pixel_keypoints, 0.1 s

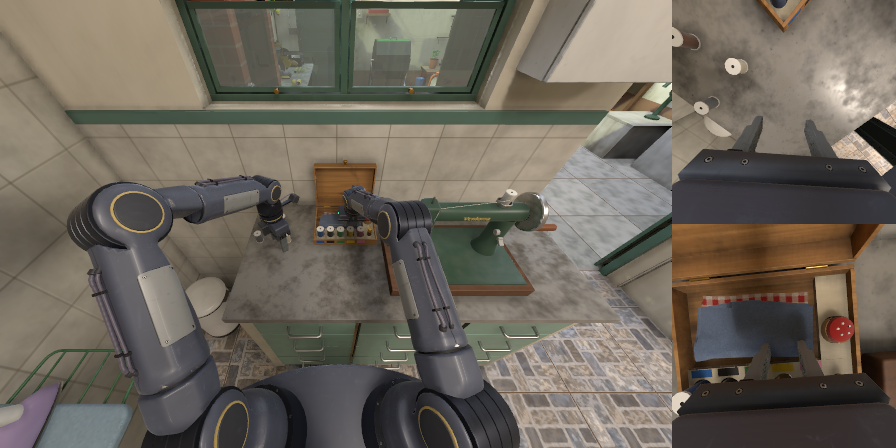R 65 -4 971, 0 39 92, 100 0 0, 38. L -192 62 763, 0 69 73, 64 56 -53, 60. Base. Camera 740, 0 -69 -73

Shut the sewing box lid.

R516473476507491480521491480 L436488500 B500500500
